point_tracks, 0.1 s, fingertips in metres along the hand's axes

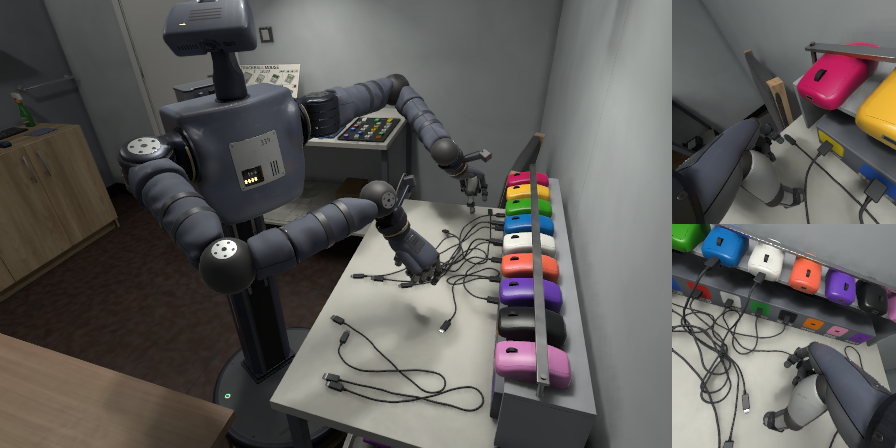R 181 107 924, 3 62 79, 82 44 -37, 50, tips 15 2 124, 15 91 125, 6 43 74, -10 40 66, -21 39 59. L 426 -63 1223, 28 90 32, -63 43 -64, 50, tips 15 -2 124, 15 -91 125, 6 -43 74, -10 -40 66, -21 -39 59. Base. Camera 672, -8 -86 -51
0: (423.0, 239.4, 0.830)
1: (401.7, 263.1, 0.937)
2: (429.3, 277.9, 0.912)
3 thumb: (0.015, 0.002, 0.124)
4 index: (0.015, 0.091, 0.125)
5 middle: (0.006, 0.043, 0.074)
6 ring: (-0.010, 0.040, 0.066)
7 little: (-0.021, 0.039, 0.059)
10: (470.4, 163.8, 1.185)
11: (472.6, 206.7, 1.201)
12: (482.3, 197.4, 1.246)
13 thumb: (0.015, -0.002, 0.124)
14 index: (0.015, -0.091, 0.125)
15 middle: (0.006, -0.043, 0.074)
16 ring: (-0.010, -0.040, 0.066)
17 little: (-0.021, -0.039, 0.059)
base: (0.000, 0.000, 0.000)

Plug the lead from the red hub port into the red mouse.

0: (423.3, 239.8, 0.830)
1: (402.0, 263.4, 0.937)
2: (429.6, 278.3, 0.911)
3 thumb: (0.015, 0.003, 0.124)
4 index: (0.015, 0.090, 0.125)
6 ring: (-0.010, 0.040, 0.067)
10: (476.2, 157.8, 1.197)
11: (468.8, 200.1, 1.217)
12: (484.6, 194.7, 1.250)
